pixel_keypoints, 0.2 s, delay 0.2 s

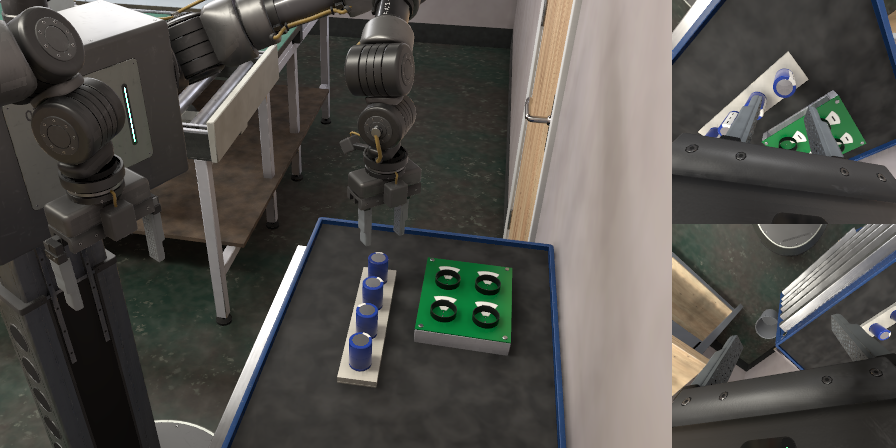R -270 61 850, 1 82 57, 64 -44 63, 110. L 78 13 1158, 1 82 57, 89 -27 37, 54. Base. Camera 799, -1 -82 -57

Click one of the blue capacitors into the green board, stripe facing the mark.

R262450499 L544433516561515514523531516
